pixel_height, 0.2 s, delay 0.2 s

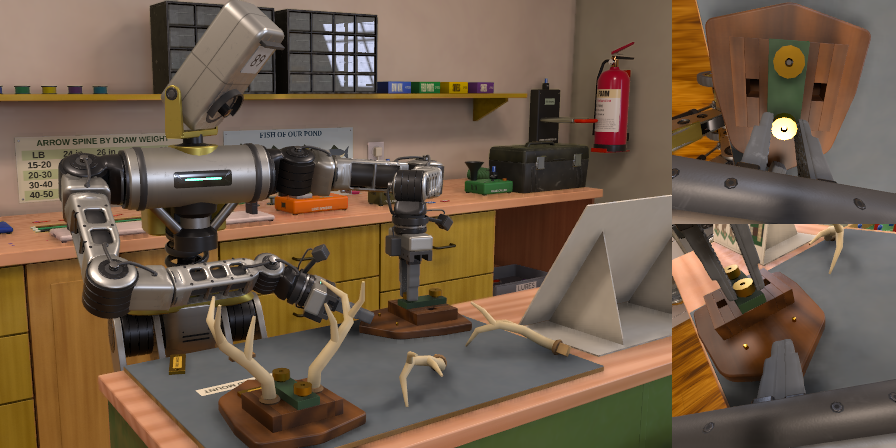R 57 417 1370, 91 41 3, 3 0 -100, 0. L 141 380 1406, 0 100 0, 29 0 -96, 24. Base. Camera 456, 0 17 99, 100 0 0

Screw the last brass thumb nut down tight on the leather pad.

R365320030500501503500 L409292075500585500476 B500500500
